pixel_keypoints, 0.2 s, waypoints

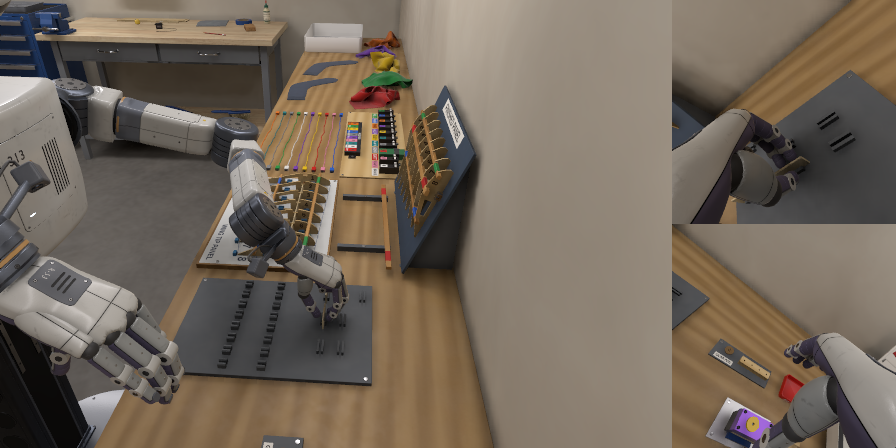R -221 145 481, -1 85 53, 100 4 -6, 96, tips 15 -12 123, 21 106 124, 4 106 125, -13 107 122, -28 104 102. L -24 165 899, 4 85 53, -100 0 8, 10, tips 15 -35 124, 24 -59 125, 6 -59 125, -10 -40 66, -21 -39 60. Base. Camera 646, 1 -84 -54

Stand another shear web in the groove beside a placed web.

R249573499 L482553500480629500492629500t500498500i500503500m500503500r500500499l500500499 B500500500
